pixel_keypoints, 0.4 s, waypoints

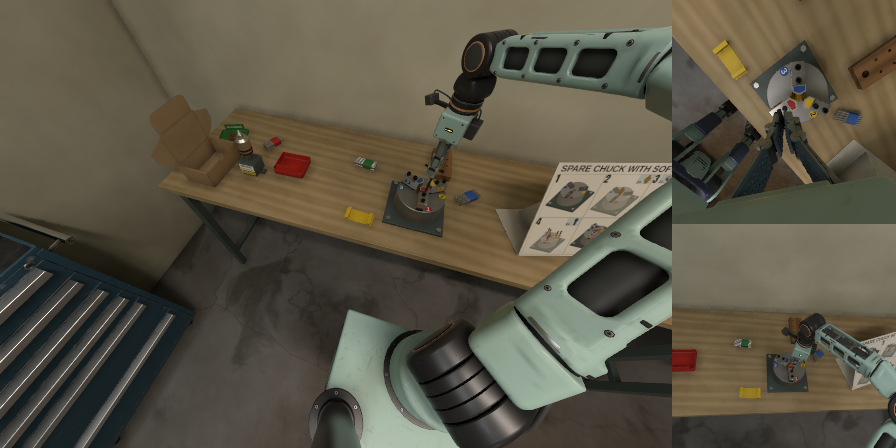R 278 -156 642, 0 54 84, 62 -66 43, 5. Base. Camera 1517, 0 -55 -84

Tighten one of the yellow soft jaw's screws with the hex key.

R632335480610397487612393479 B500500500
